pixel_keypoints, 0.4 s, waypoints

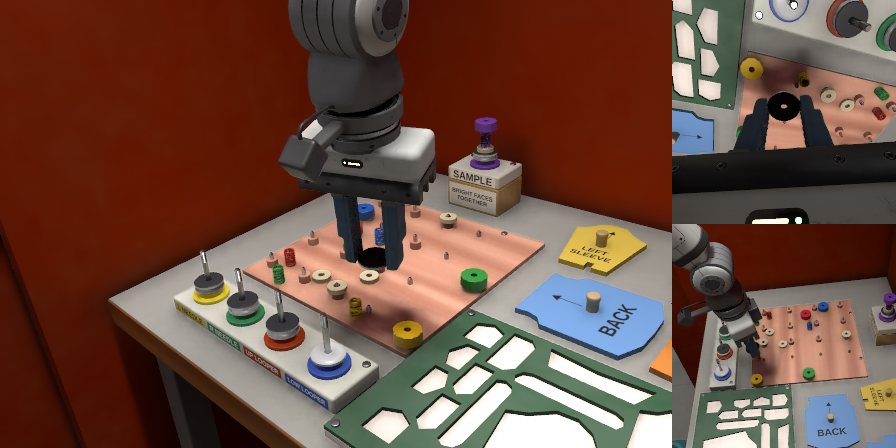R 35 25 566, 11 82 56, -90 -15 40, 30. Base. Camera 368, -9 -89 -45

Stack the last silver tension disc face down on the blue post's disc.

R472400412504611389470587404 B500500500
